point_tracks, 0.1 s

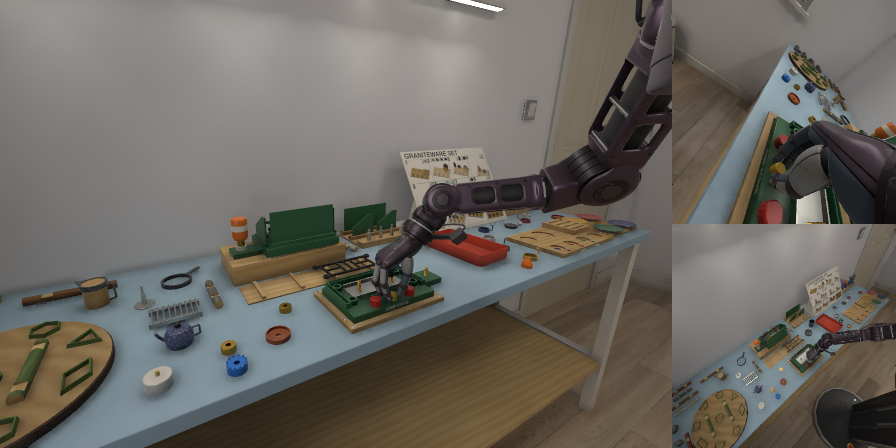R 114 137 643, 2 96 29, -97 9 -24, 11, tips 13 28 104, 20 50 105, 6 51 106, -9 34 54, -18 33 49. Base. Camera 355, -1 -96 -29
0: (394.7, 234.5, 0.609)
1: (399.6, 290.8, 0.647)
2: (385.3, 293.0, 0.639)
3: (0.013, 0.028, 0.104)
4: (0.020, 0.050, 0.105)
5: (0.006, 0.051, 0.106)
6: (-0.009, 0.034, 0.054)
7: (-0.018, 0.033, 0.049)
base: (0.000, 0.000, 0.000)

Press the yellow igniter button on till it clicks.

0: (394.6, 233.0, 0.608)
1: (397.0, 289.9, 0.644)
2: (387.7, 291.3, 0.640)
3: (0.013, 0.030, 0.104)
4: (0.020, 0.049, 0.105)
5: (0.006, 0.050, 0.105)
